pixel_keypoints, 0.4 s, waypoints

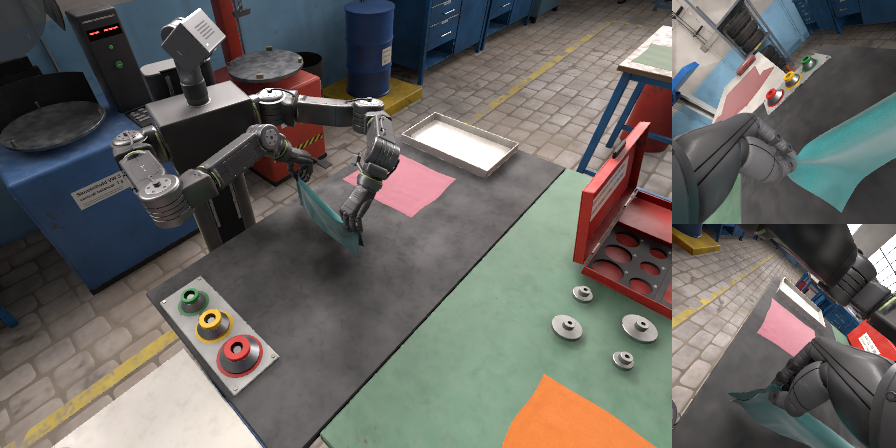R -103 -146 1165, 6 71 70, 86 -40 33, 0, tips 13 23 104, 18 34 102, 3 34 104, -10 38 103, -23 39 92. L 39 5 1001, 3 73 69, 69 -51 51, 0, tips 14 -33 103, 20 -42 106, 3 -42 104, -11 -38 102, -24 -40 92. Base. Camera 1659, -4 -72 -69

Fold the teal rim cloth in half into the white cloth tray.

R432394442436448447442444446t502514496i498495497m500498498r500500500l500500500 L484473432490525438484531438t501486494i497511495m500503498r500499500l500500500 B500500500
